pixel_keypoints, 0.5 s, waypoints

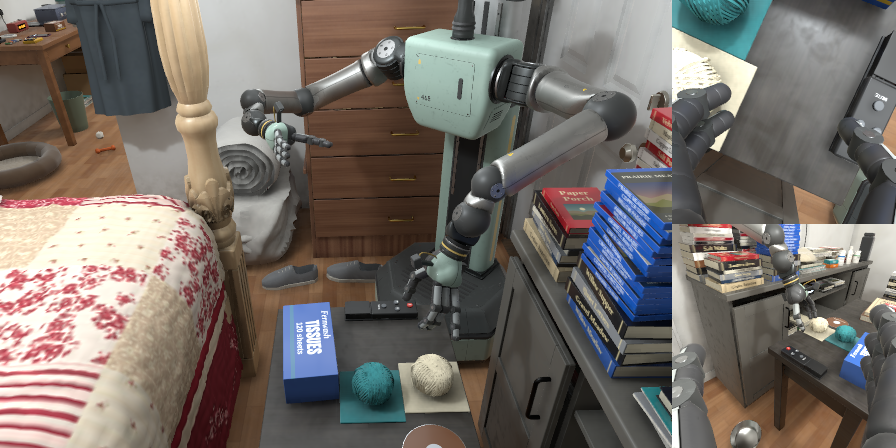R -79 -201 1328, 70 42 -58, -71 29 -64, 126, tips 0 -75 145, 23 74 147, 0 74 147, -23 74 147. L 186 189 1096, -40 86 33, -36 -48 80, 85, tips 0 54 145, 23 -49 147, 0 -48 147, -23 -103 129. Camera 1452, -3 -85 -53

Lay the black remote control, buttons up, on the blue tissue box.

R442366500 L586538570558577577562613587t500494500i500507500m500505500r500499500
